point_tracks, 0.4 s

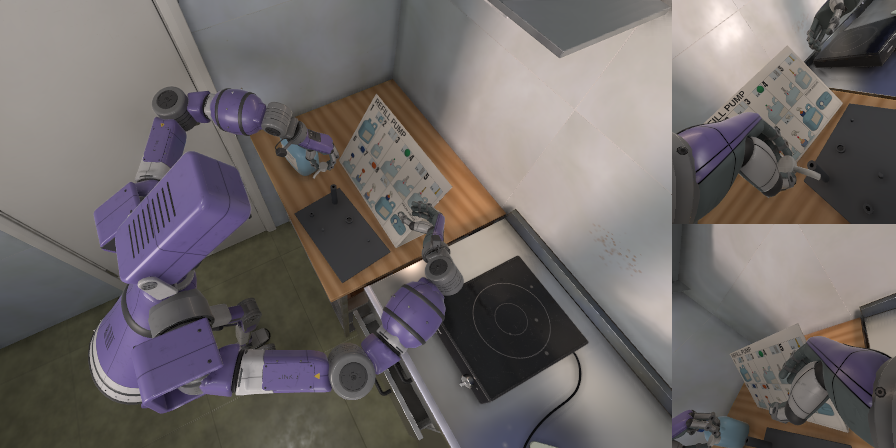R 196 -35 931, -64 -47 61, 77 -46 45, 38, tips 15 21 124, 21 73 125, 4 74 125, -12 74 122. L -41 -182 1078, 5 46 89, -99 11 -1, 21, tips 15 -29 124, 24 -65 125, 5 -65 125, -10 -43 56. Base. Camera 1870, -5 -46 -88
0: (445.5, 231.5, 0.858)
1: (400.9, 214.6, 0.918)
2: (415.3, 205.1, 0.944)
3: (0.015, 0.021, 0.124)
4: (0.021, 0.073, 0.125)
5: (0.004, 0.074, 0.125)
6: (-0.012, 0.074, 0.122)
10: (318.4, 137.9, 0.972)
11: (315.3, 164.9, 1.078)
12: (328.4, 163.5, 1.078)
13: (0.015, -0.029, 0.124)
14: (0.024, -0.065, 0.125)
15: (0.005, -0.065, 0.125)
16: (-0.010, -0.043, 0.056)
base: (0.000, 0.000, 0.000)

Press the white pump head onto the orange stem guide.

0: (445.5, 231.5, 0.858)
1: (401.0, 214.6, 0.918)
2: (415.4, 205.1, 0.944)
10: (300.7, 109.1, 0.994)
11: (301.4, 137.8, 1.100)
12: (309.6, 137.6, 1.099)
13: (0.017, -0.056, 0.114)
14: (0.022, -0.050, 0.120)
15: (0.005, -0.051, 0.119)
16: (-0.010, -0.044, 0.056)
